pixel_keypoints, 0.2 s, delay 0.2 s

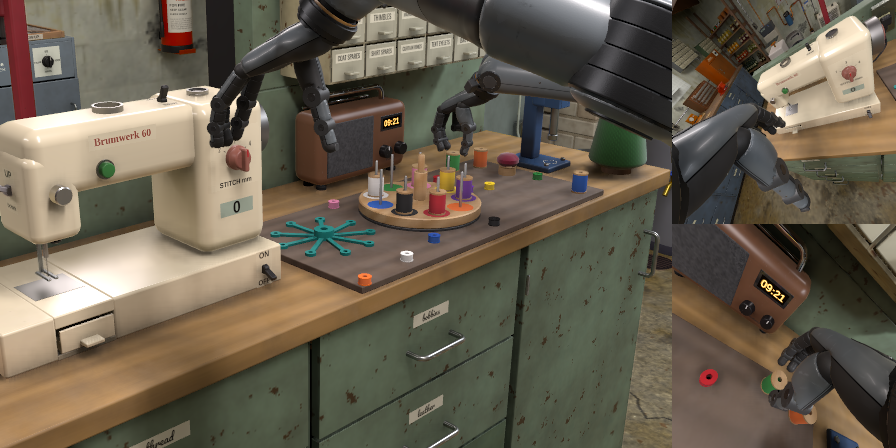R 248 -164 1860, 0 94 34, -65 -26 72, 40, tips 17 19 123, 26 75 125, 6 75 125, -13 40 67. L -64 -98 989, -1 94 34, 95 12 -29, 96, tips 17 13 122, 29 -106 123, 6 -107 125, -18 -107 121. Camera 538, 1 -94 -34

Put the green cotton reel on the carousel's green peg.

R619313504621398509609393500t500512500i499487500m500487500r500500500 L442206502
